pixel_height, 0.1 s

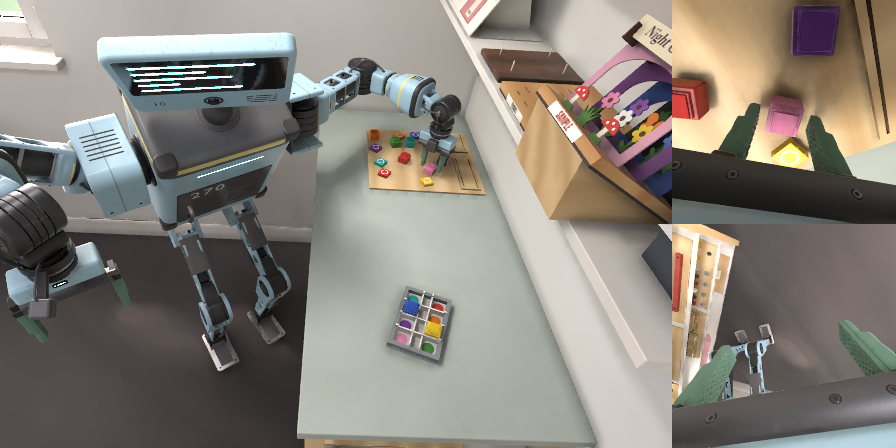R -368 585 374, 0 100 0, -83 0 -56, 110. L 363 819 1140, 0 100 0, 78 0 -62, 50. Base. Camera 856, 4 70 72, 100 -5 0

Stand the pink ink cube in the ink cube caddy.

L430165037500499500460 B500500500
